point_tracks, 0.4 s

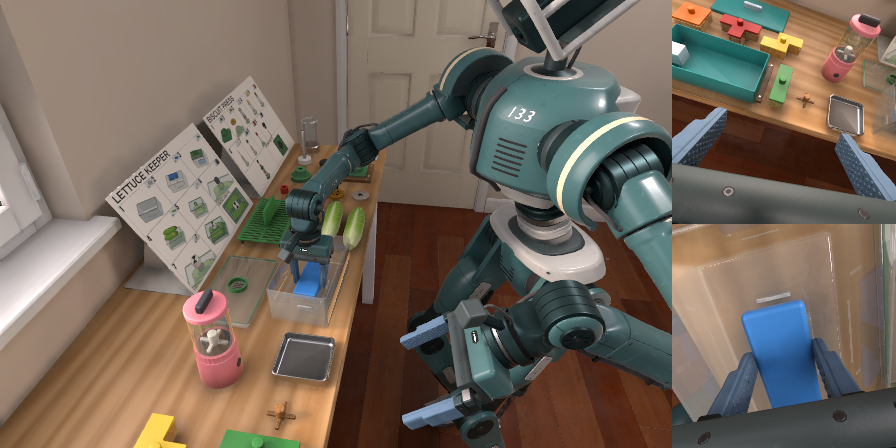R -62 130 1063, 3 82 57, -97 -11 22, 55. L 101 202 597, -75 49 44, 9 -59 80, 110. Base. Camera 761, -2 -82 -57
0: (305.4, 237.5, 0.994)
1: (324.3, 280.6, 1.055)
2: (293.7, 276.1, 1.071)
10: (494.4, 342.7, 0.544)
11: (409.8, 337.2, 0.649)
12: (414.1, 422.5, 0.545)
base: (0.000, 0.000, 0.000)

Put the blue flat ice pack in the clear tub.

0: (306.0, 245.4, 1.007)
1: (322.4, 287.3, 1.069)
2: (296.2, 283.3, 1.083)
10: (494.6, 342.7, 0.544)
11: (409.9, 337.3, 0.649)
12: (414.2, 422.5, 0.545)
